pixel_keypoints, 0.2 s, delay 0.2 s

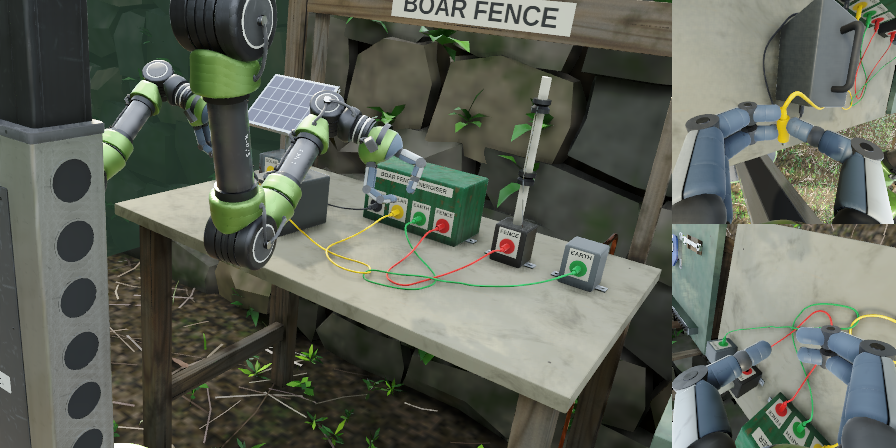R 135 -52 1261, 41 91 -9, -89 42 20, 25, tips 0 -21 129, 12 20 131, -12 21 131. L -261 -171 1512, 50 84 23, 69 -22 -69, 5, tips 0 11 126, 12 -11 129, -12 -12 130. Base. Camera 552, 9 -93 -35

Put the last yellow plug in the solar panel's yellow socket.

R541380500577452500555468501t500499500i500500500m500500500 L367330505399390517395392514t500494497i500506497m500507496 B500500500
